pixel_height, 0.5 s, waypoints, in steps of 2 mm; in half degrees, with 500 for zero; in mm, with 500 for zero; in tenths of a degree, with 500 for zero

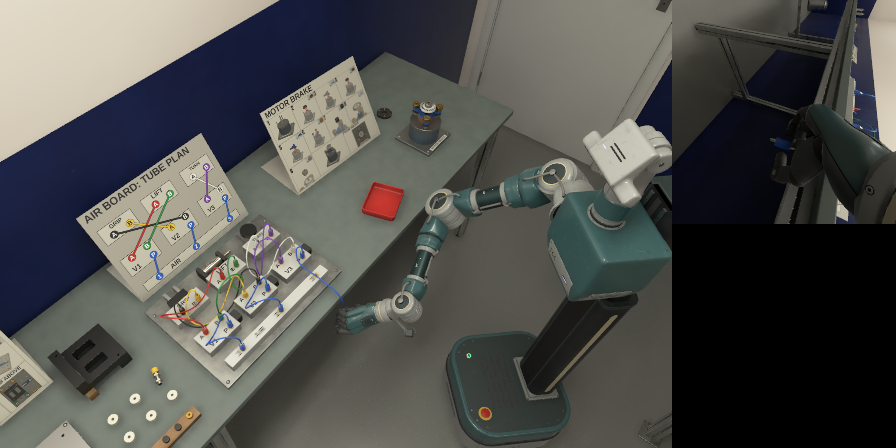R 24 1378 730, -56 55 63, -71 8 -70, 17, tips 17 24 107, 17 70 107, 6 43 74, -10 40 66, -22 39 60. Base. Camera 2100, 0 79 62, 100 0 0

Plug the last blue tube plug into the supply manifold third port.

R342314361500500500493t501504500i501494500m500500500r500500500l500500500 B500500500
